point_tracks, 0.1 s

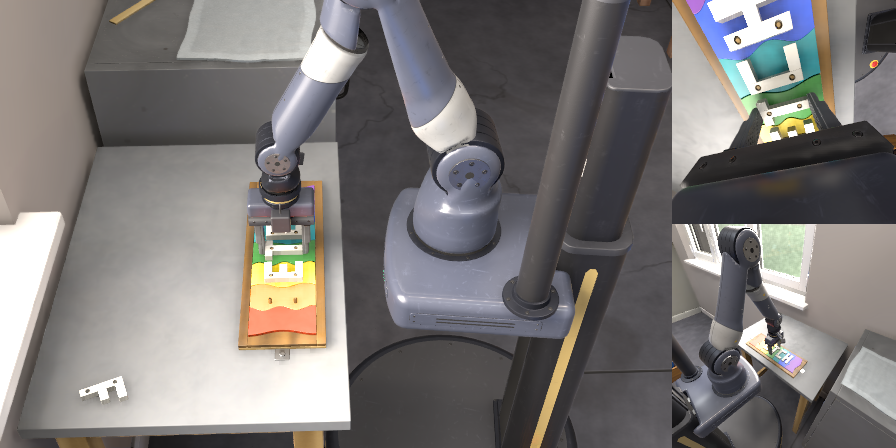R -93 38 1437, 0 71 71, 100 -2 2, 66. Base. Camera 1921, 0 -71 -70
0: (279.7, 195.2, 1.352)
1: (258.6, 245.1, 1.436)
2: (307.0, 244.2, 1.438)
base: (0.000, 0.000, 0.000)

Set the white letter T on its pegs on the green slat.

0: (279.5, 196.3, 1.353)
1: (261.3, 246.1, 1.437)
2: (303.9, 245.3, 1.439)
